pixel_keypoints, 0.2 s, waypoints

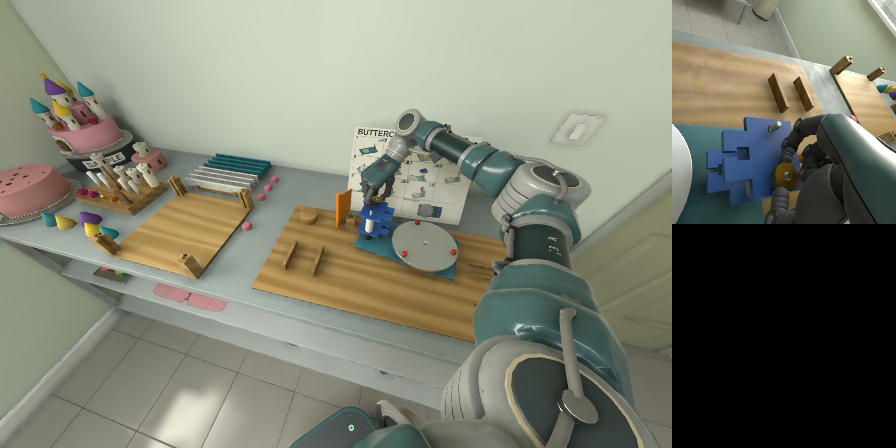R 120 -63 671, 1 70 72, -85 38 -36, 11, tips 16 27 106, 23 63 108, 7 43 70, -10 40 62, -21 39 56. Base. Head -29 46. Camera 560, 0 -69 -72

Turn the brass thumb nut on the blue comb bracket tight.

R545415499542466494536468505t502511496i497487494m500500497r500500497l500500498 B500500500 E501500
